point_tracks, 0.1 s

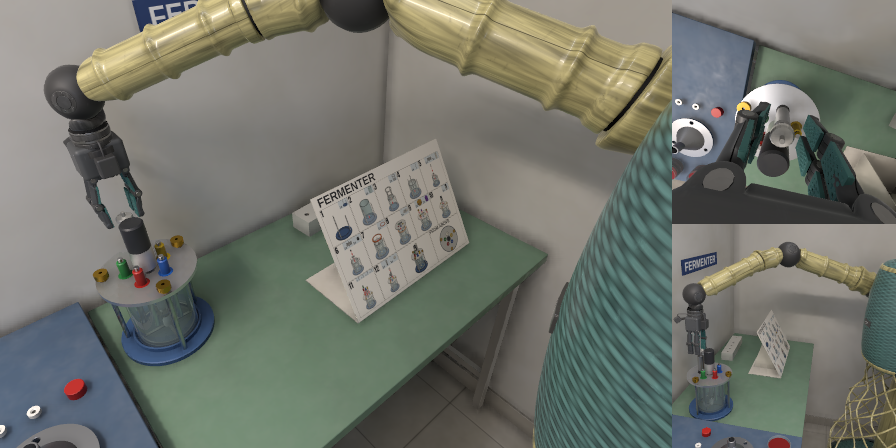R -418 -28 864, 2 80 60, 75 -40 52, 46. Base. Camera 784, -2 -80 -59
0: (97.7, 152.9, 0.793)
1: (101.0, 215.3, 0.847)
2: (135.4, 202.0, 0.881)
base: (0.000, 0.000, 0.000)

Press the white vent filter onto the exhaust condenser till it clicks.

0: (92.5, 136.6, 0.773)
1: (96.3, 201.6, 0.828)
2: (131.7, 188.6, 0.862)
